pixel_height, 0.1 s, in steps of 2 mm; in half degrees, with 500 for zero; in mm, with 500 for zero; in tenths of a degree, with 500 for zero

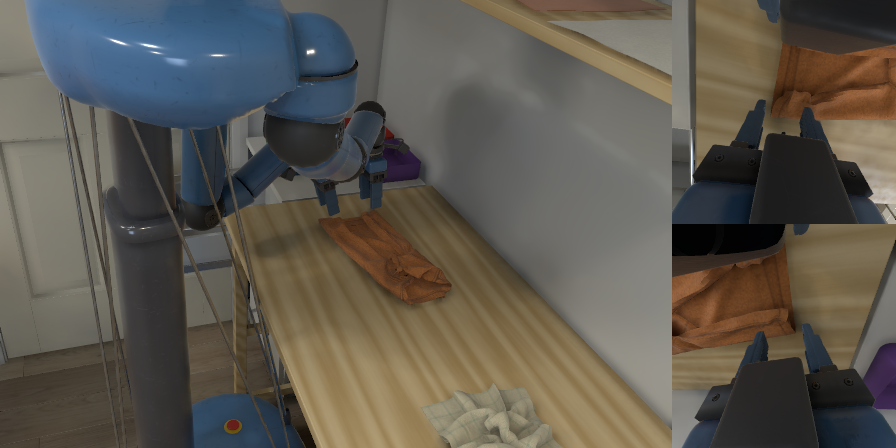R 150 823 1475, 11 99 -5, -39 9 92, 50. L 42 824 1430, 27 96 3, 38 -8 -92, 50. Base. Camera 1665, 4 52 85, 100 -7 0

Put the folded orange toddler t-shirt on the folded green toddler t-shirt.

R369199418 L328205418500500500500 B500500500
